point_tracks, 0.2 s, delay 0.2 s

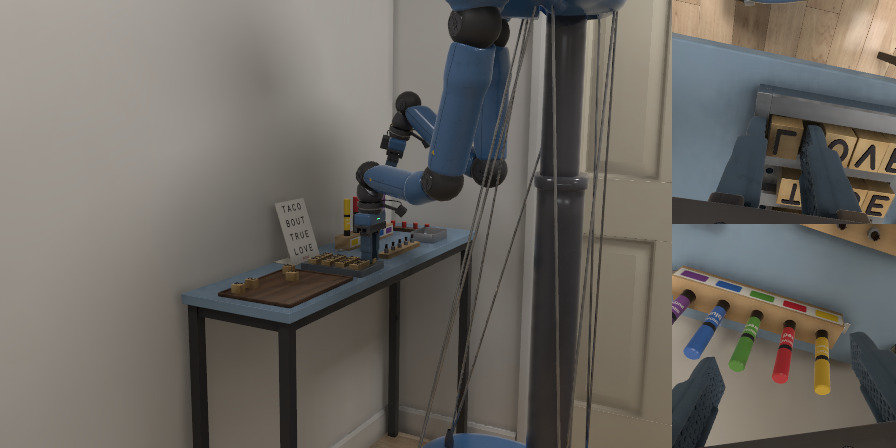R 156 -147 2442, -24 89 38, -11 36 -93, 94. L 93 89 2221, 0 98 18, -51 16 -85, 28. Base. Camera 531, 0 -98 -18
0: (397.7, 136.6, 2.397)
1: (387.8, 168.3, 2.495)
2: (386.0, 180.0, 2.390)
10: (369.2, 212.1, 2.200)
11: (364.8, 257.2, 2.201)
12: (373.1, 253.9, 2.241)
base: (0.000, 0.000, 0.000)

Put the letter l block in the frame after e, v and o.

10: (369.2, 206.3, 2.196)
11: (363.8, 251.6, 2.197)
12: (374.1, 248.1, 2.240)
